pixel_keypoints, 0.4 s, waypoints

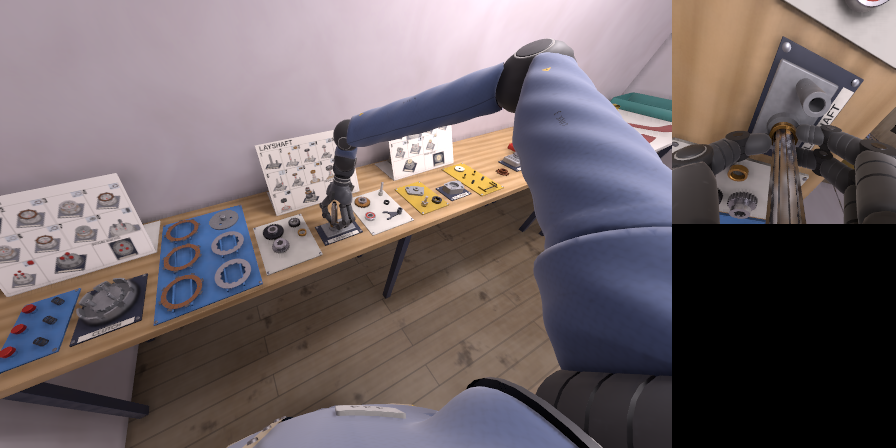R -8 -1 907, -15 83 54, 72 46 -51, 25, tips 0 -26 160, 15 23 160, -15 19 160. Camera 1479, 0 -71 -71

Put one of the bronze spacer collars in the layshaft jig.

R502461506492495510503505502t500493500i500508500m500513500
